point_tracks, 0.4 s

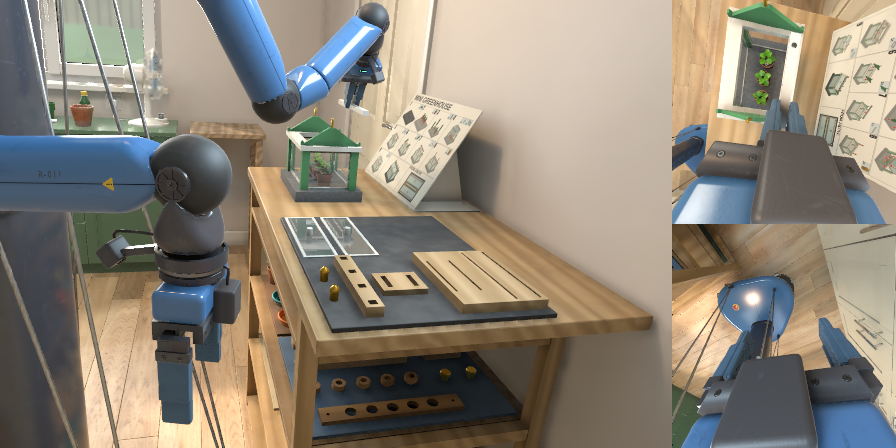R -152 165 552, -8 94 33, -5 33 -94, 94. L 41 -315 1328, -19 65 74, 97 -1 26, 13. Base. Camera 393, 8 -94 -33
0: (191.5, 275.2, 0.512)
1: (208.2, 347.5, 0.605)
2: (174.8, 412.9, 0.498)
10: (361.2, 59.6, 1.239)
11: (356.9, 101.0, 1.332)
12: (344.7, 100.4, 1.323)
base: (0.000, 0.000, 0.000)

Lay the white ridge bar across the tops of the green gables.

10: (338.2, 46.7, 1.279)
11: (333.2, 87.6, 1.370)
12: (325.8, 87.2, 1.365)
